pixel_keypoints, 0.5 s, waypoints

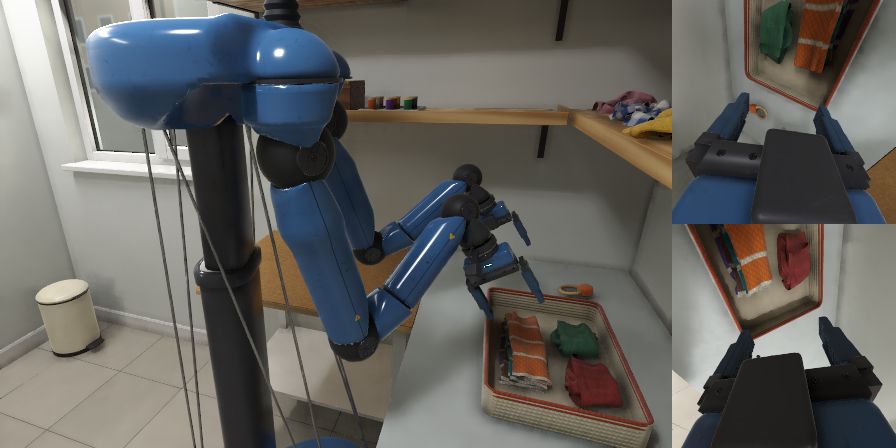R 366 164 835, 53 84 11, 78 -42 -46, 94. L 467 65 1100, 53 84 12, -78 43 46, 94. Base. Camera 1460, -2 -94 -35

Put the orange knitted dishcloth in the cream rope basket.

done
